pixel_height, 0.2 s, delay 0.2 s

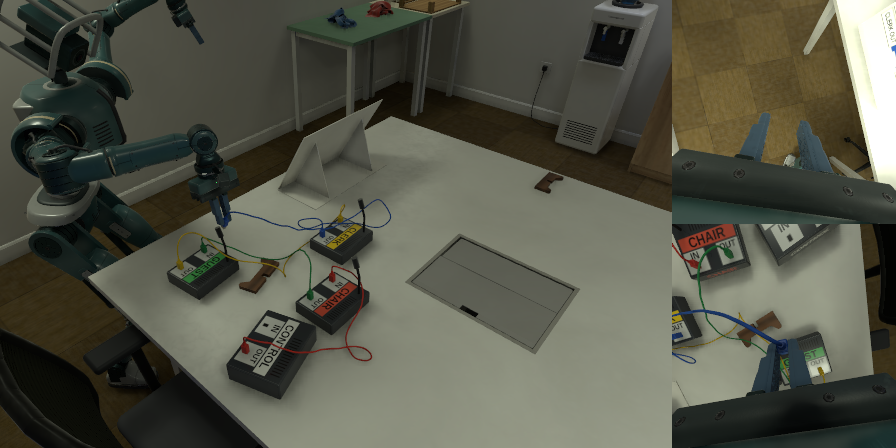R -282 721 995, 12 99 -12, -68 0 -73, 12. L -524 551 1930, 38 91 16, 39 0 -92, 35. Base. Camera 983, 0 60 80, 100 0 0

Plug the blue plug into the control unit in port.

R231236234492491490495 L198038433 B500500500
